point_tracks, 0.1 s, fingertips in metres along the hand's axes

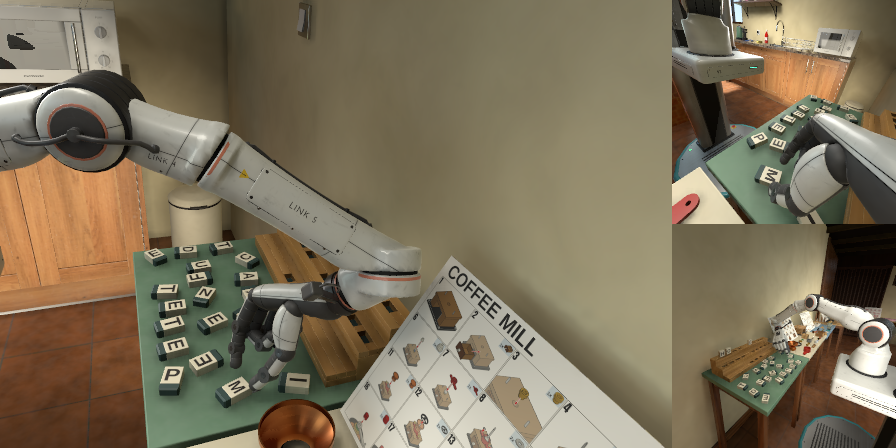R -140 229 795, -44 89 14, -65 -42 63, 20, tips 22 38 176, 22 96 178, 9 62 105, -14 57 93, -31 55 84. Base. Camera 620, 8 -89 -46
0: (279.2, 302.3, 0.778)
1: (253.8, 375.2, 0.782)
2: (240.4, 360.0, 0.807)
3 thumb: (0.022, 0.038, 0.176)
4 index: (0.022, 0.096, 0.178)
5 middle: (0.009, 0.062, 0.105)
6 ring: (-0.014, 0.057, 0.093)
7 little: (-0.031, 0.055, 0.084)
base: (0.000, 0.000, 0.000)

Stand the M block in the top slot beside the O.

0: (278.5, 309.8, 0.784)
1: (253.6, 382.2, 0.789)
2: (240.2, 366.9, 0.814)
3 thumb: (0.021, 0.038, 0.176)
4 index: (0.021, 0.096, 0.178)
5 middle: (0.009, 0.062, 0.106)
7 little: (-0.030, 0.055, 0.084)
